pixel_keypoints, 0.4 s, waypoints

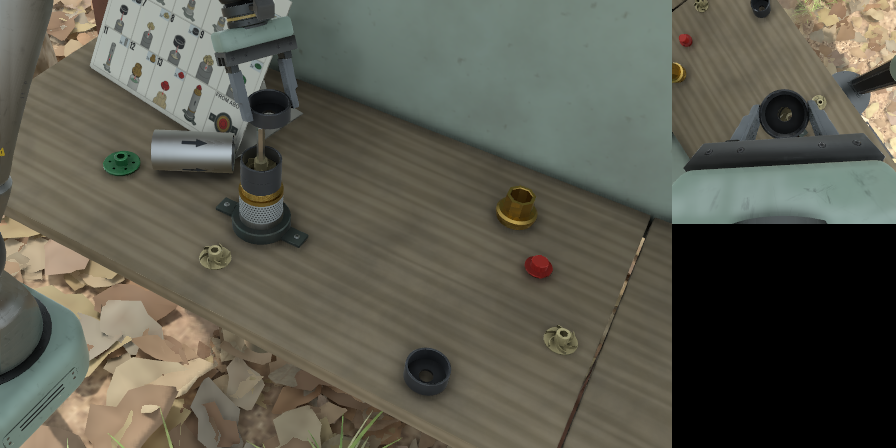R -99 -174 1174, 20 93 31, -87 32 -38, 65. Base. Camera 967, 6 -70 -71

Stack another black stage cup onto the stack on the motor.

R405203503445315501402334505 B500500500
